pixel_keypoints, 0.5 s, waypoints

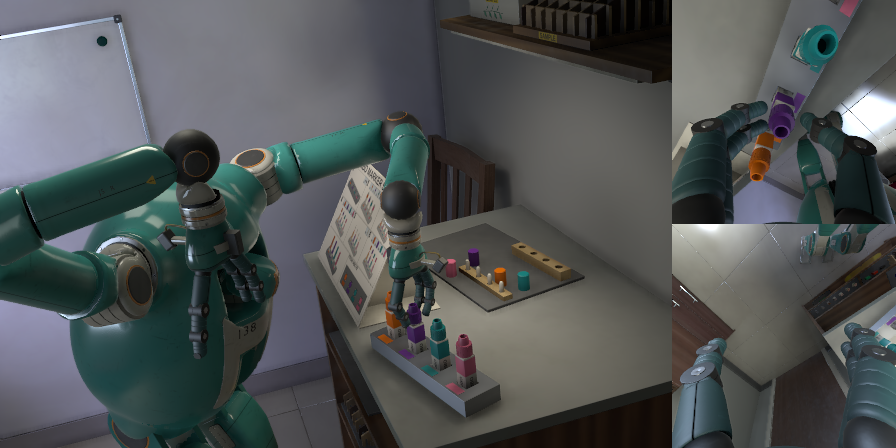R -150 130 1045, 15 92 37, 37 -40 84, 126, tips 0 -75 146, 12 74 147, -12 74 147. L 148 172 1445, 14 92 37, -63 37 -69, 36, tips 0 27 145, 12 -26 146, -12 -26 146. Base. Camera 832, -14 -92 -37

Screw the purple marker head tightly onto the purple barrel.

R374521500 L570548499584640498571624501t500499500i500500500m500500500 B500500500
